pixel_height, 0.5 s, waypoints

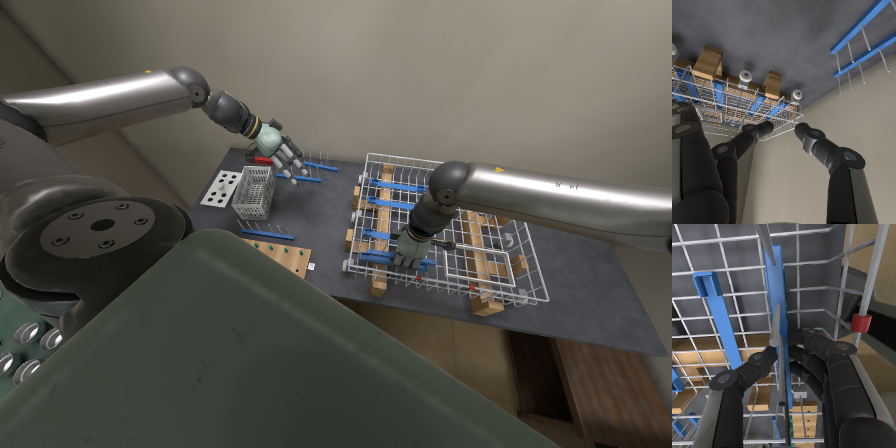R 190 598 262, -2 100 2, -18 1 -98, 9, tips 0 -15 145, 23 12 146, 0 12 147, -23 12 147. L -116 482 542, 65 75 13, -21 2 98, 24, tips 0 22 145, 23 -99 132, 0 -20 147, -23 -98 133. Base. Camera 736, 0 85 53, 100 0 0

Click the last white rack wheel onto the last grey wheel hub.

R395256124500500500491t500512495i500494498m500493497r500493497 L292155272520522506500t500500501i500495495m500499500r500496496 B500500500
